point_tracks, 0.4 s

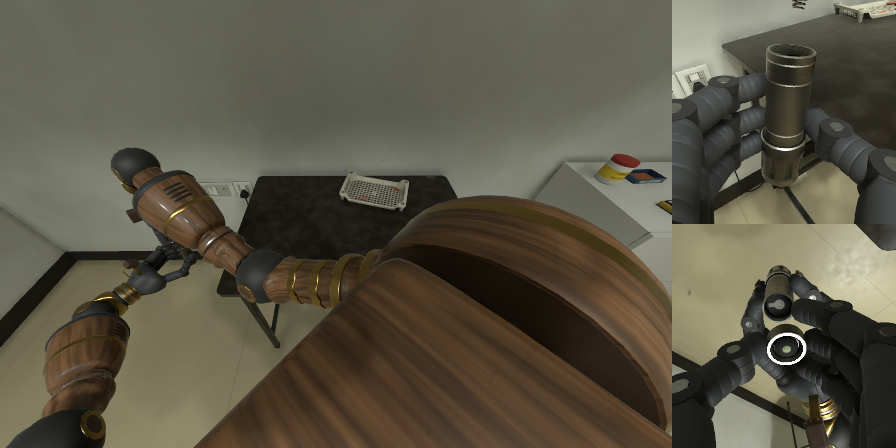R -446 37 639, -19 65 74, 66 64 -40, 23, tips 0 -20 145, 23 14 146, 0 21 147, -23 15 146. L -463 92 710, 52 -56 65, 83 51 -22, 21, tips 0 21 144, 23 -18 146, 0 -18 146, -23 -20 146. Camera 671, 0 -68 -74
0: (157.2, 205.6, 0.551)
1: (170.7, 231.2, 0.647)
2: (176.5, 241.5, 0.630)
3: (0.000, -0.020, 0.145)
4: (0.023, 0.014, 0.146)
5: (0.000, 0.021, 0.147)
6: (-0.023, 0.015, 0.146)
10: (143.3, 281.3, 0.632)
11: (189.1, 256.7, 0.706)
12: (179.9, 249.5, 0.715)
13: (0.000, 0.021, 0.144)
14: (0.023, -0.018, 0.146)
15: (0.000, -0.018, 0.146)
16: (-0.023, -0.020, 0.146)

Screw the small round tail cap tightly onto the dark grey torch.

0: (160.4, 204.8, 0.563)
1: (175.4, 233.0, 0.656)
2: (179.0, 239.1, 0.644)
3: (0.000, -0.013, 0.143)
4: (0.023, 0.013, 0.146)
5: (0.000, 0.012, 0.145)
6: (-0.023, 0.014, 0.146)
10: (143.3, 281.1, 0.632)
11: (187.5, 255.3, 0.707)
12: (181.5, 250.6, 0.713)
13: (0.000, -0.011, 0.128)
14: (0.023, 0.000, 0.139)
15: (0.000, -0.001, 0.139)
16: (-0.023, -0.001, 0.140)
